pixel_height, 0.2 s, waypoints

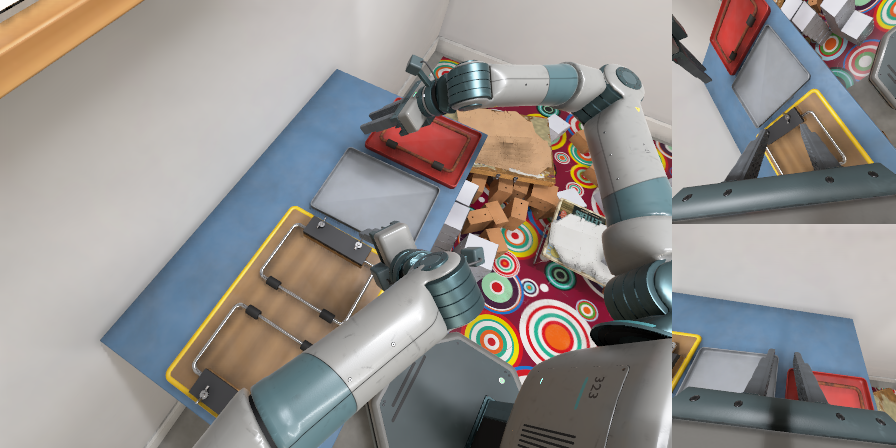R 101 606 567, -58 74 35, 51 0 86, 34. L 88 583 224, -18 84 51, 42 53 -74, 60. Camera 735, 2 90 43, 100 -3 0

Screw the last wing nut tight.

R370122128500500500501 L378255168517501504500
